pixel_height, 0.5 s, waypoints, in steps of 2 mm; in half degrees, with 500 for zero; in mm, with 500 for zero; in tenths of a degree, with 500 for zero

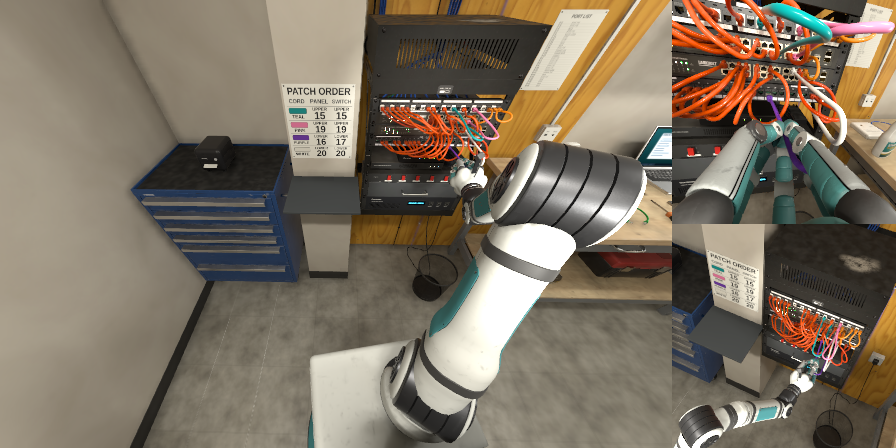R 449 433 701, 19 0 98, 66 74 -13, 1, tips 0 -10 148, 9 -3 151, 6 6 151, -4 6 151, -8 -4 150. Base. Camera 1622, 0 73 69, 100 0 0

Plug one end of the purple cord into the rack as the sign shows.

R461163594500500500559t500535471i449516448m468458449r531458450l547516450 B501500500
